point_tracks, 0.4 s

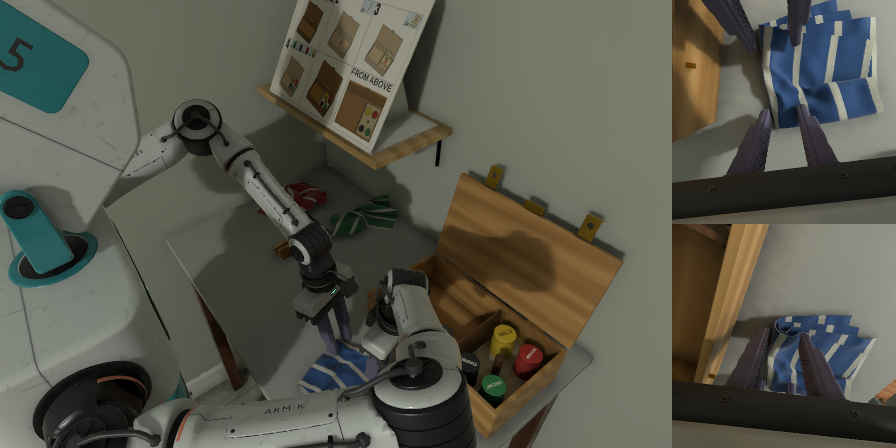R 84 279 889, -10 68 72, -61 53 -59, 40. L 7 247 940, 21 82 54, -60 54 -59, 35. Base. Camera 818, -5 -76 -64
0: (388.5, 332.3, 0.802)
1: (385.5, 352.1, 0.907)
2: (368.9, 373.8, 0.872)
10: (326.1, 298.8, 0.876)
11: (330.5, 349.3, 0.924)
12: (346.1, 331.4, 0.956)
base: (0.000, 0.000, 0.000)

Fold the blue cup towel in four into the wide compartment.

0: (388.5, 335.0, 0.807)
1: (385.6, 354.2, 0.912)
2: (369.1, 375.9, 0.877)
10: (326.3, 301.4, 0.880)
11: (330.8, 351.5, 0.929)
12: (346.3, 333.6, 0.961)
